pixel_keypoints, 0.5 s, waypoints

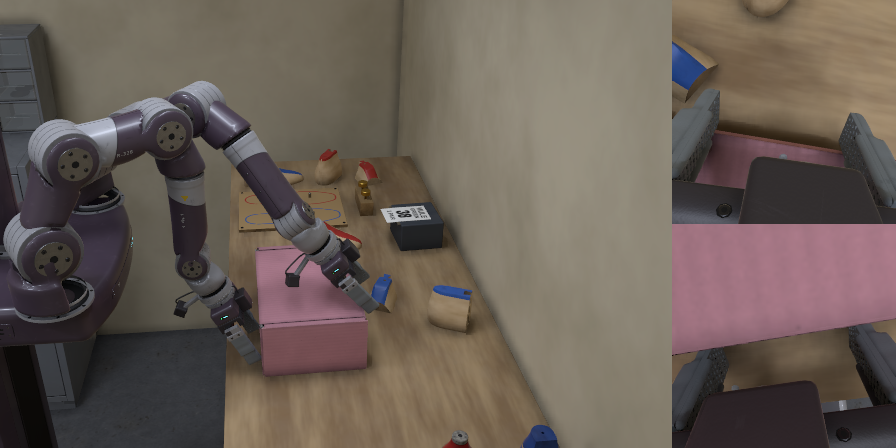R -171 238 1509, 44 76 47, 13 46 -88, 94. L 60 134 1498, 62 64 46, 14 48 -86, 94. Base. Camera 949, 0 -88 -47

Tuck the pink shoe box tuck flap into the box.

R387609501417647501419698501 L489548503529630501520578504 B500500500
